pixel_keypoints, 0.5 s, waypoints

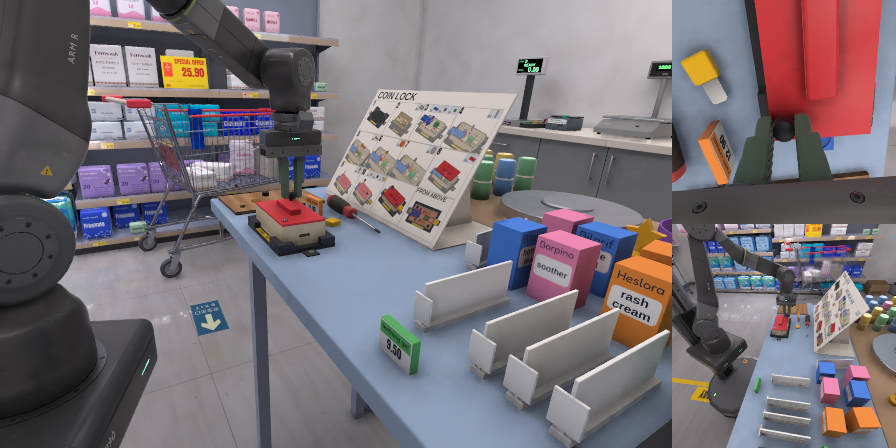R -89 -65 772, -3 94 33, -88 14 -45, 16. Base. Camera 266, 3 -94 -33

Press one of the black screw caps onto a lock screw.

R454361502459452497450454506 B500500500
